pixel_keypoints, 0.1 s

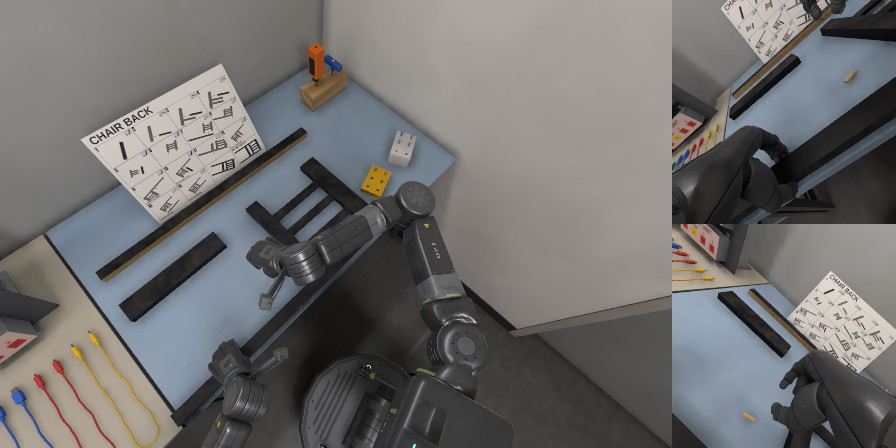R -183 119 821, -12 44 89, -84 -53 15, 11, tips 15 29 124, 15 66 126, 6 44 74, -10 40 66, -21 39 60. L -250 348 831, -7 43 90, 71 66 -26, 26, tips 15 -26 124, 23 -67 125, 6 -67 125, -10 -42 56, -22 -42 51. Base. Camera 930, 7 -42 -90

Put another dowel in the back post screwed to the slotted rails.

R426544501437573502427563503t500500500i500500500m500500500r500500500l500500500 L393694500407704503400690498t503472490i499512496m499513494r500500500l501501500 B500500500
